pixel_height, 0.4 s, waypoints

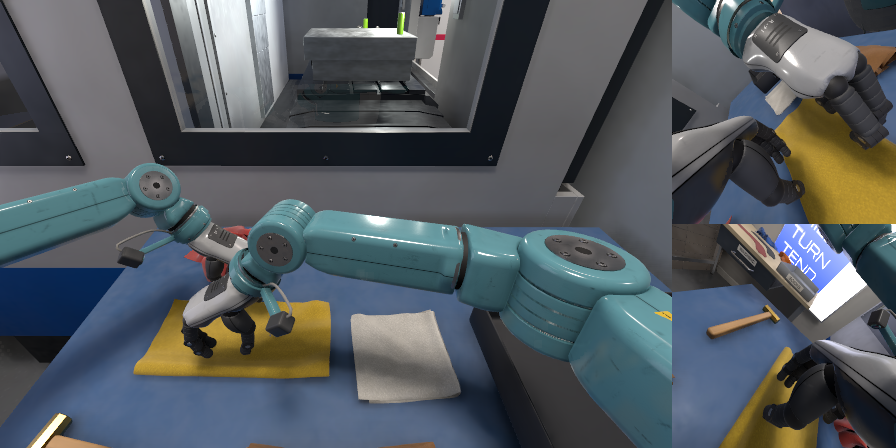R -161 415 269, 0 100 0, -100 0 0, 38, tips 15 20 125, 21 73 126, 4 73 126. L -161 416 374, 0 100 0, -100 0 0, 38, tips 16 -20 124, 21 -73 125, 4 -73 125. Base. Head 0 36. Camera 468, 0 58 81, 100 0 0

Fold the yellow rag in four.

R230359017500500501500t500499500i500500500m500500500 L244306017500499500499t500500500i500500500
